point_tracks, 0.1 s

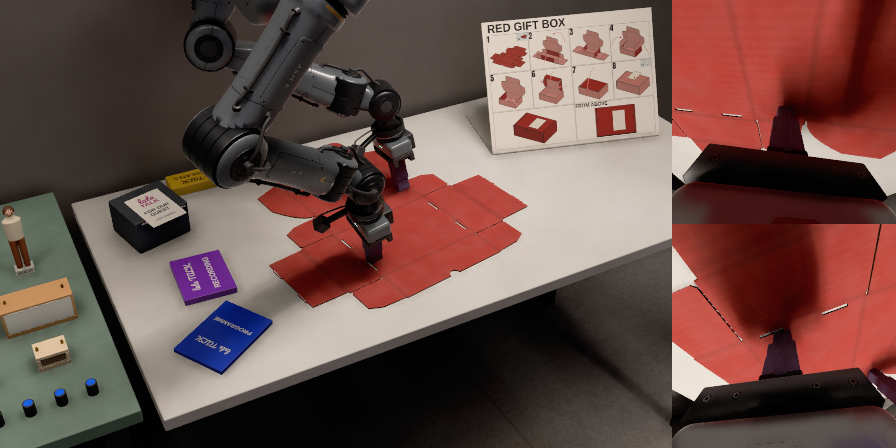R 74 59 1665, 14 65 74, -46 -62 63, 0. L 143 -87 1865, 25 80 55, -41 -43 81, 0. Base. Camera 1045, -1 -81 -59
0: (365.7, 212.4, 1.576)
1: (375.3, 256.6, 1.659)
2: (370.3, 250.0, 1.671)
10: (389.1, 136.0, 1.799)
11: (398.6, 181.3, 1.873)
12: (403.0, 184.9, 1.857)
base: (0.000, 0.000, 0.000)

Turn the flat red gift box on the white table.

0: (365.4, 201.4, 1.561)
1: (375.9, 247.5, 1.642)
2: (369.5, 239.2, 1.658)
10: (389.5, 125.6, 1.784)
11: (399.0, 171.7, 1.858)
12: (403.4, 175.2, 1.842)
